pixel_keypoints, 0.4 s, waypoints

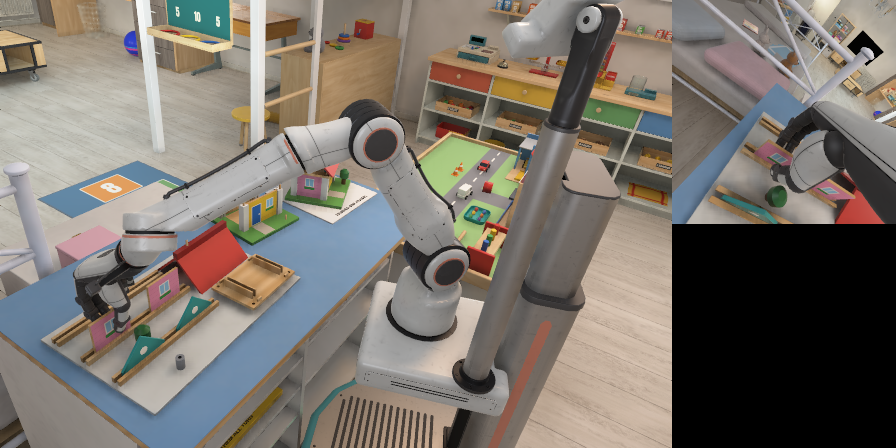R -460 195 1003, -8 84 54, -87 -32 38, 28, tips 21 42 176, 33 91 178, 9 91 178, -14 57 94, -31 56 84. Base. Camera 819, 9 -84 -53

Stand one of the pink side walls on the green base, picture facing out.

R265572500278644505272638495t503522497i496487497m497485496r500500500l500500500 B500500500
